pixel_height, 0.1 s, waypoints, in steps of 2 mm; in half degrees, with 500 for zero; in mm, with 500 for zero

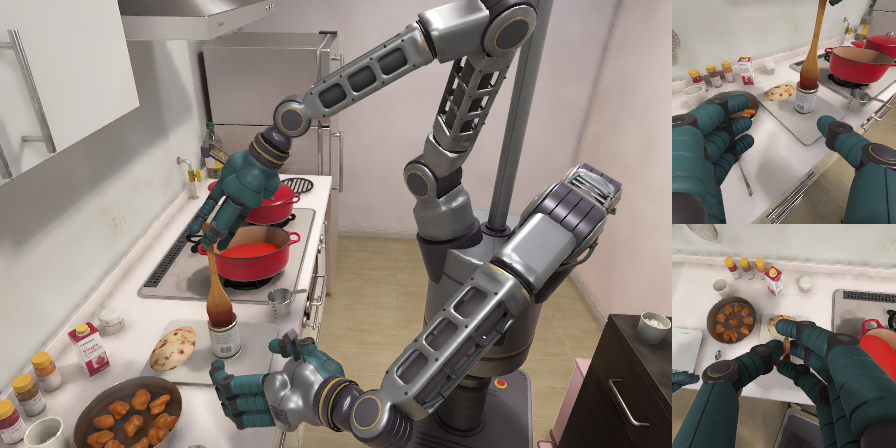R -295 544 908, -60 80 -5, -4 3 100, 0, tips 0 -13 231, 37 0 231, 0 15 235, -37 -1 231. L -171 717 667, -69 34 64, 68 0 74, 105, tips 0 68 232, 37 -65 234, 0 -65 234, -37 -65 235. Camera 1763, 0 49 87, 100 0 0

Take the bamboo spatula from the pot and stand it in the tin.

R217244584490500501499t500509497i500501500m500481492r500500500 L253363523500500500500t500499500i500499500m500500500r500500500
